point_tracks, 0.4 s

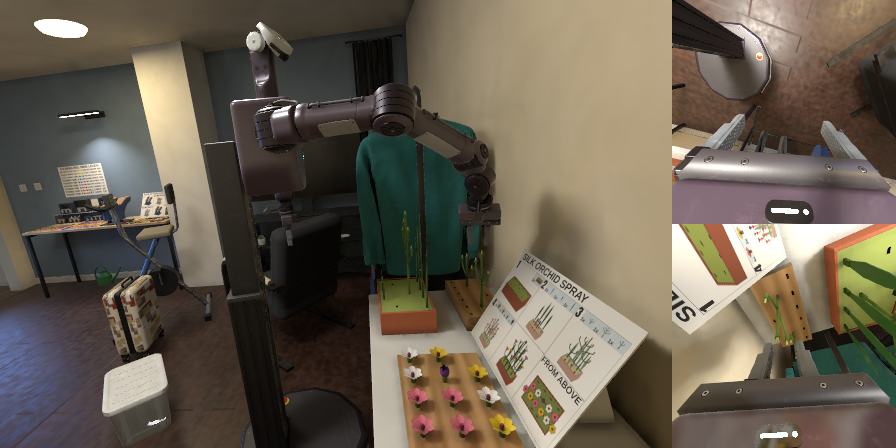R 437 51 1003, 21 82 53, -93 1 36, 31. L -211 71 1507, 10 97 23, -14 -22 97, 110. Base. Camera 614, -10 -97 -24
0: (478.2, 206.5, 0.939)
1: (486.4, 239.7, 0.994)
2: (468.2, 239.5, 1.012)
10: (285.7, 213.0, 1.479)
11: (289.2, 234.7, 1.570)
12: (289.2, 242.2, 1.444)
base: (0.000, 0.000, 0.000)

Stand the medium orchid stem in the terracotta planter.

0: (482.4, 214.0, 0.951)
1: (490.5, 247.1, 1.003)
2: (472.4, 246.9, 1.021)
10: (285.4, 213.0, 1.479)
11: (289.0, 234.7, 1.570)
12: (289.0, 242.2, 1.444)
